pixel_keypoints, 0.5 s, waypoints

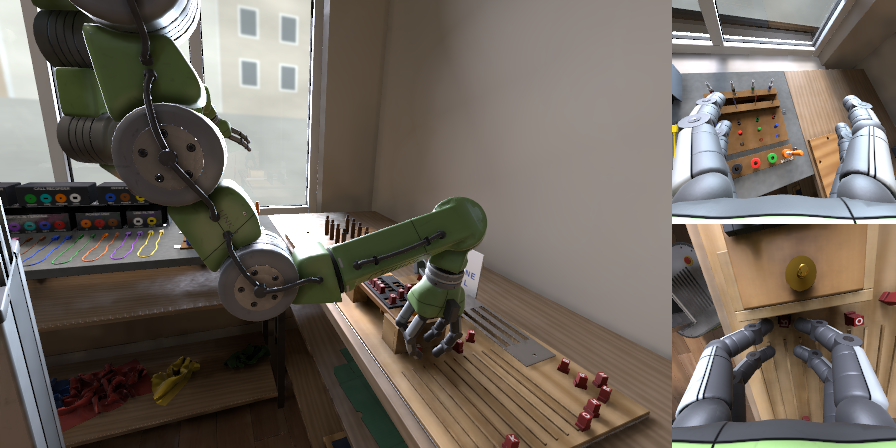R 166 228 594, -9 90 43, 97 -1 23, 21, tips 18 -18 146, 18 19 147, -18 19 147, -18 -19 146. L -400 -280 1168, 6 38 92, 98 -22 2, 126, tips 18 74 147, 18 -74 147, -18 -74 147, -18 74 147. Base. Camera 425, 5 -96 -27

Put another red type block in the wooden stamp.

R601605502575682501597677503i500500500m500500500r500499500 L379355500412381500374393500 B500500500
